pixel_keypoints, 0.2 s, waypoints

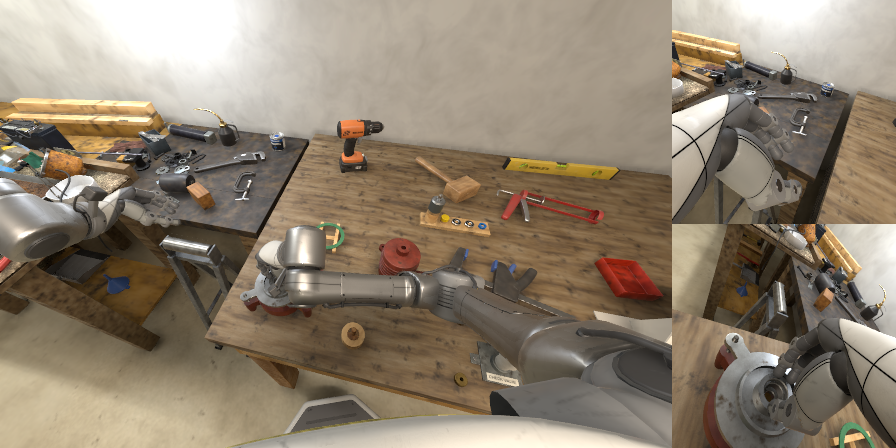R -154 140 645, 0 66 75, -80 -46 40, 28, tips 15 30 133, 26 73 135, 6 76 135, -11 47 60. L -389 -24 580, 54 24 81, 54 64 -55, 34, tips 14 -26 134, 26 -76 135, 7 -76 136, -11 -43 71. Base. Camera 689, 0 -65 -76

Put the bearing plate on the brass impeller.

R433544520446587522438576513t504537484i497482494m500481492r500500500 L271459500338493503334474497t500500500i500500500m500500500r500500499 B500500500
